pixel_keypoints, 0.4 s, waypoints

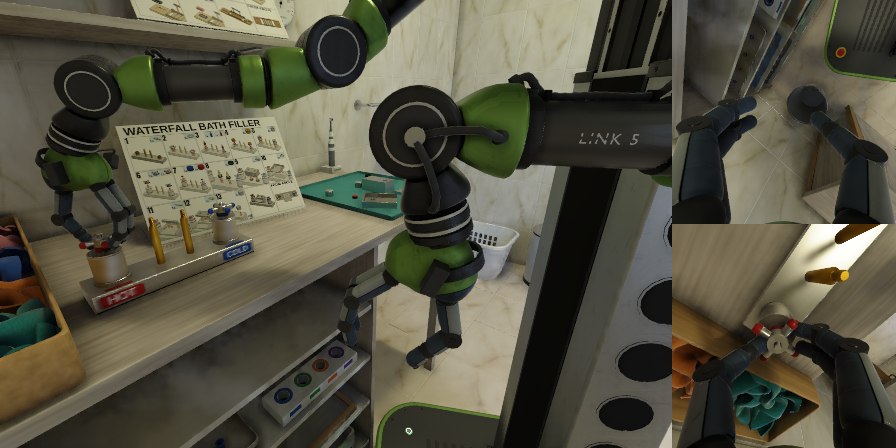R -379 24 526, 10 92 37, 99 -11 -1, 26, tips 0 -24 144, 12 18 146, -12 20 146. L 56 135 370, -34 84 42, 91 40 -6, 60, tips 0 39 145, 12 -38 146, -12 -38 146. Base. Camera 314, -2 -93 -36

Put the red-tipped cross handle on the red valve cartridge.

R242418504263526504281524504t500525490i500480492m500477491 L595549503580696501514649502t500500500i500499500m500499500
